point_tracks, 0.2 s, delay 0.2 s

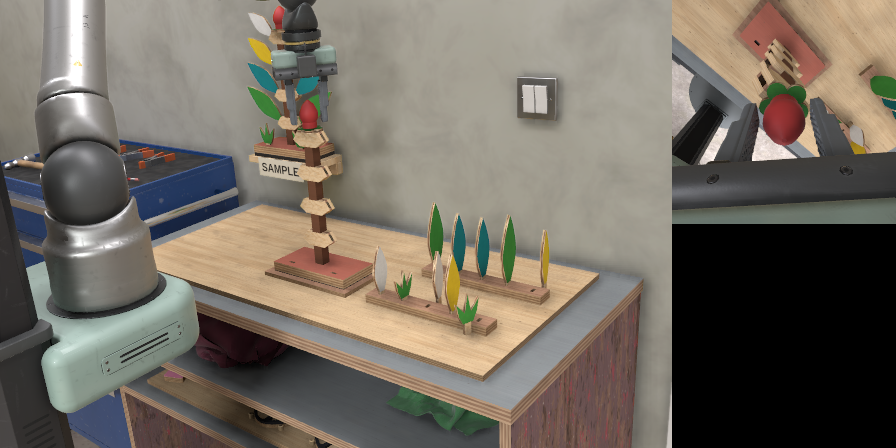R -49 -196 1364, 8 94 33, 98 -13 14, 45. Base. Camera 593, -8 -94 -33
0: (301.7, 48.3, 1.324)
1: (290.3, 117.4, 1.359)
2: (325.3, 113.4, 1.368)
base: (0.000, 0.000, 0.000)

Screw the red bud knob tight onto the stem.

0: (301.8, 48.5, 1.324)
1: (298.1, 119.4, 1.338)
2: (317.5, 111.9, 1.389)
